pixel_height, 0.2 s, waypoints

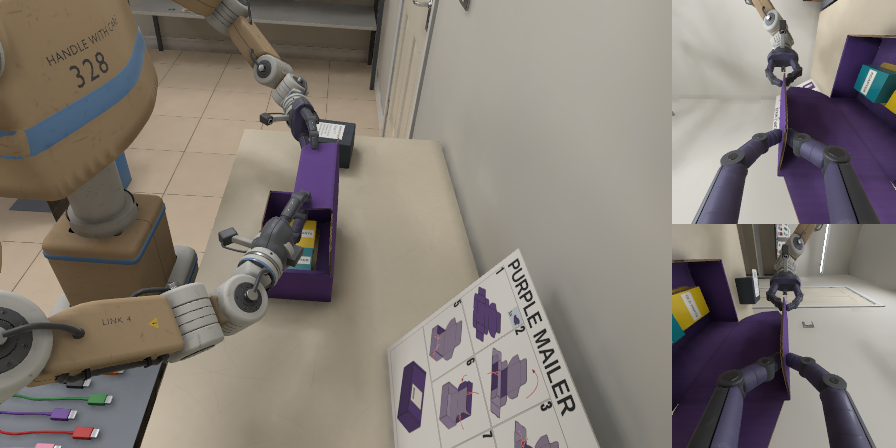R -22 487 602, 34 2 94, 6 -100 0, 0, tips 0 -7 145, 0 7 146. L -14 487 780, 26 1 -96, -6 100 0, 0, tips 0 6 145, 0 -7 146. Base. Camera 702, 4 66 75, 100 -6 0

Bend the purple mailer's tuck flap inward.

R304206209500501494501t500514492i500475486 L313149208500499493500t500485492i500523487 B500500500
